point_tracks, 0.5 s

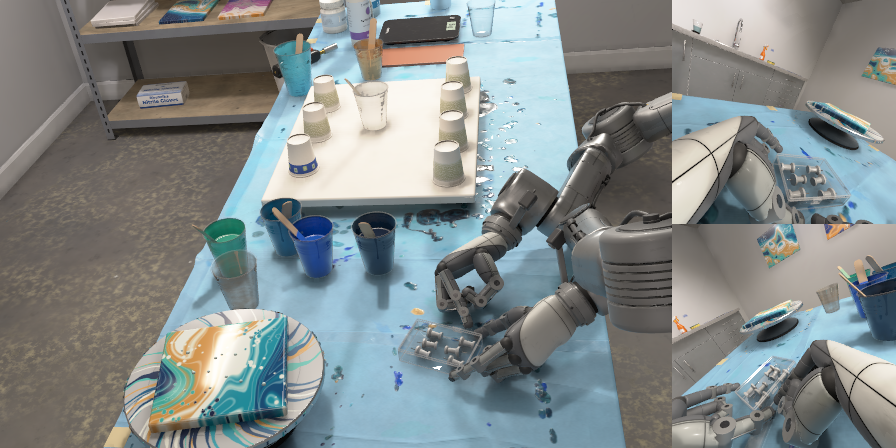R 197 146 1200, 1 92 -40, -99 7 14, 0, tips 22 47 87, 19 49 134, 6 47 81, -11 43 71. L 192 182 1144, -69 35 64, 43 -51 74, 57, tips 11 -2 134, 16 -103 135, 7 -47 80, -11 -44 71. Camera 834, -14 -82 -56
0: (460.2, 246.0, 1.248)
1: (472.5, 319.5, 1.199)
2: (459.0, 320.2, 1.202)
3: (0.022, 0.047, 0.087)
4: (0.019, 0.049, 0.134)
5: (0.006, 0.047, 0.081)
6: (-0.011, 0.043, 0.071)
10: (539.9, 328.1, 1.068)
11: (476.8, 333.7, 1.173)
12: (460.2, 367.2, 1.116)
13: (0.011, -0.002, 0.134)
14: (0.016, -0.103, 0.135)
15: (0.007, -0.047, 0.080)
16: (-0.011, -0.044, 0.071)

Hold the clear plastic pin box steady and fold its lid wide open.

0: (460.1, 245.9, 1.248)
1: (472.4, 319.3, 1.199)
2: (459.0, 320.1, 1.202)
3: (0.023, 0.048, 0.087)
4: (0.019, 0.051, 0.134)
10: (539.8, 328.3, 1.069)
11: (475.8, 336.8, 1.170)
12: (461.8, 364.8, 1.121)
13: (0.012, -0.010, 0.134)
14: (0.016, -0.092, 0.135)
15: (0.007, -0.047, 0.081)
16: (-0.011, -0.044, 0.072)
